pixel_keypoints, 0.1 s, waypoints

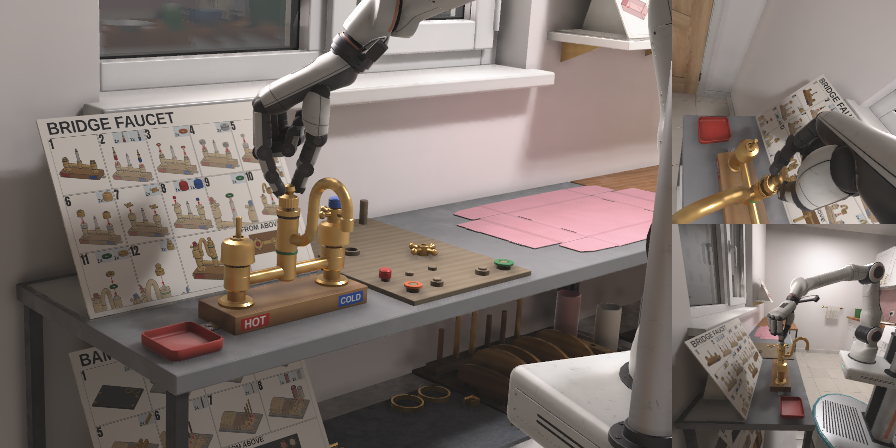R -68 -61 1614, -5 97 25, -100 -6 5, 0, tips 8 55 177, 36 79 178, 8 64 99, -14 59 88, -31 58 79. Base. Camera 559, 4 -96 -26

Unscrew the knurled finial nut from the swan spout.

R455313500462438500443436500t504491500i495508500m500500500r500500499l501500500 B500500500
